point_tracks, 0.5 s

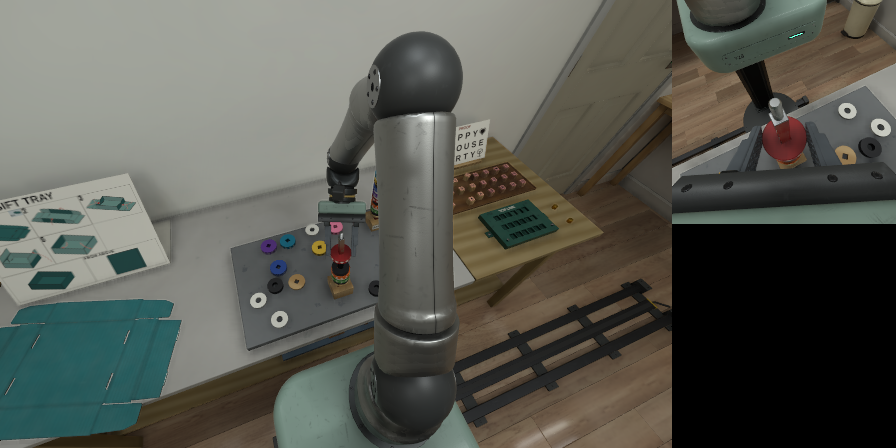R 12 65 701, -2 99 14, -100 -2 2, 50. Base. Head -19 52. Camera 818, 0 -61 -79
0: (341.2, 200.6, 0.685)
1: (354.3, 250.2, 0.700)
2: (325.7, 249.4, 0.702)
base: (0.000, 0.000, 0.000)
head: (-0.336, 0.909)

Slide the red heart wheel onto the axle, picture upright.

0: (341.1, 214.9, 0.726)
1: (351.5, 261.3, 0.742)
2: (328.2, 260.6, 0.743)
head: (-0.339, 0.908)
